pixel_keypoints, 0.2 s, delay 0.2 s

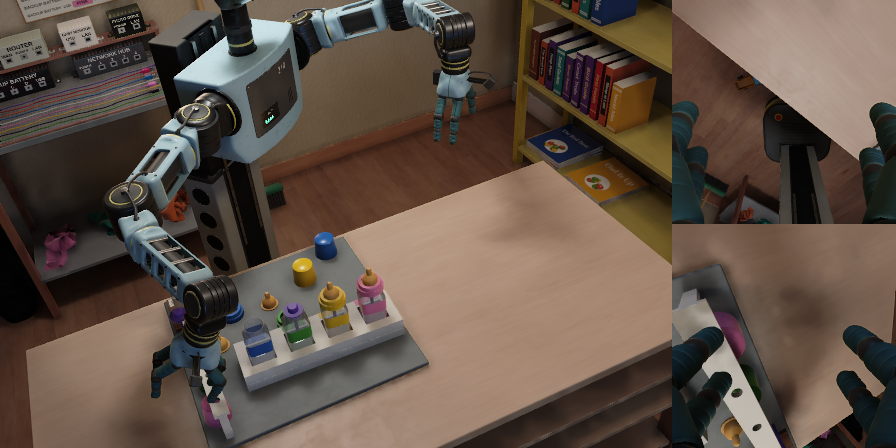R -268 287 1209, -31 76 57, -94 -17 -30, 80, tips 19 -48 131, 19 48 131, -19 48 131, -19 -48 131. L 271 -233 1554, 11 76 64, -45 61 -65, 112, tips 19 66 131, 19 -66 131, -19 -66 131, -19 66 131. Base. Camera 1107, -11 -76 -64

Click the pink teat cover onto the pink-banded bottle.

R362674500378744500318736499t500500500i500500500m500500500r500500500 L617276499607369500627325500 B492482500
